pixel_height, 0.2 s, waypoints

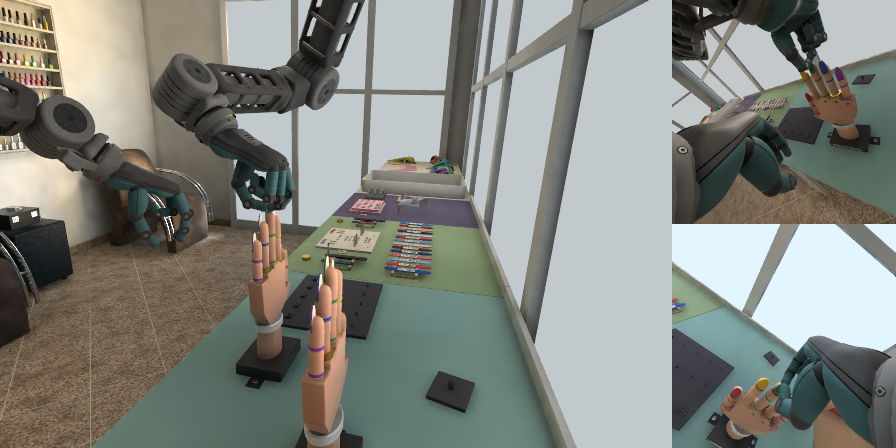R -103 162 599, 8 100 -2, 97 -8 -22, 0, tips 17 38 105, 19 51 107, 7 44 63, -10 43 56. L -285 216 641, 9 99 8, -80 12 -58, 25, tips 16 -26 124, 23 -67 125, 6 -66 126, -10 -40 66. Camera 425, 1 28 96, 100 -2 0

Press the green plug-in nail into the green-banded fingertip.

R267216258t500506497i501494496m500500500r500500500 Lt500500500m500499500r500500499
